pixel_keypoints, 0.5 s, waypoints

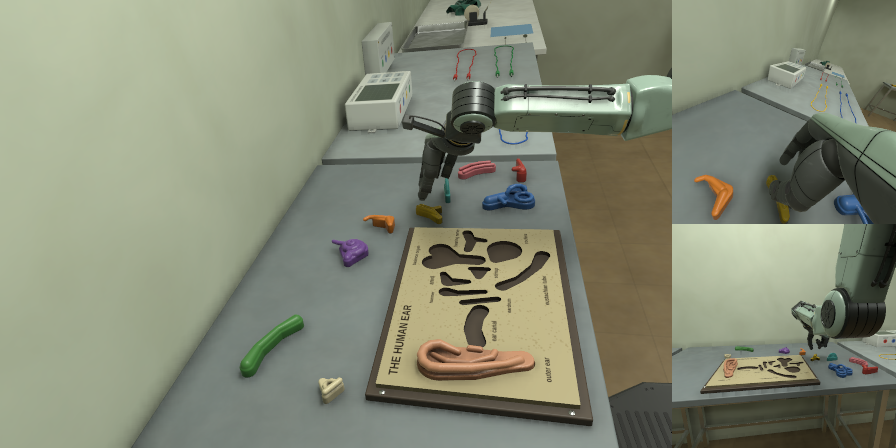R 185 -79 1100, -20 80 56, 17 -54 83, 15, tips 19 32 148, 21 80 150, 8 52 89, -13 48 79. Camera 583, -14 -85 -50

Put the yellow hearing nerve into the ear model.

R597360516591448499580437503t500501500i500500500m500500500r500500501
